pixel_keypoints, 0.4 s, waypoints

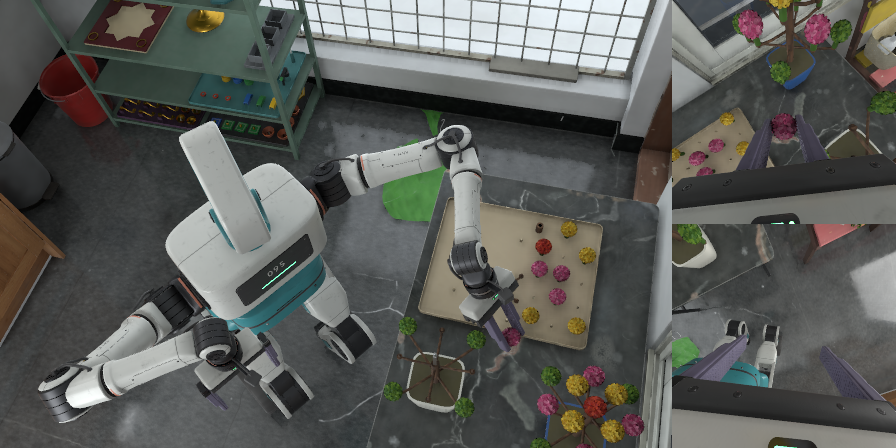R -185 334 1405, 14 50 85, -76 61 -23, 128. L 391 254 1482, 47 71 52, -69 66 -28, 40. Base. Camera 1671, -14 -50 -85

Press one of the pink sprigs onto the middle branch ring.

R397706500439699500384768500 L626638458639704460654679459 B500500500
